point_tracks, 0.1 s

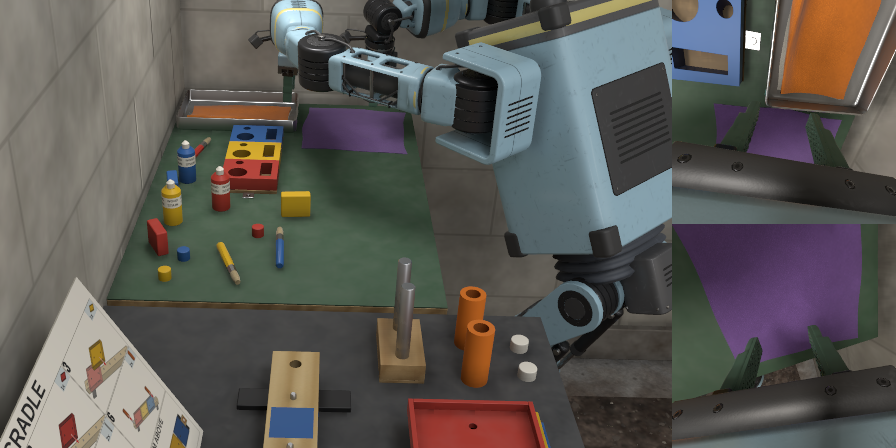R 91 -311 2107, -7 78 62, 7 -62 78, 54. L -114 -323 2114, -7 78 62, 7 -62 78, 54. Base. Camera 898, 3 -86 -50
0: (377.8, 49.0, 2.032)
1: (372.3, 101.8, 2.078)
2: (373.4, 86.3, 2.136)
10: (290.0, 44.6, 2.040)
11: (289.7, 82.1, 2.143)
12: (286.1, 97.3, 2.085)
base: (0.000, 0.000, 0.000)

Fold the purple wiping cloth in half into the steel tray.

0: (387.1, 51.6, 2.055)
1: (383.4, 104.8, 2.089)
2: (383.9, 91.8, 2.151)
10: (300.9, 46.8, 2.063)
11: (300.9, 87.3, 2.159)
12: (297.8, 100.0, 2.097)
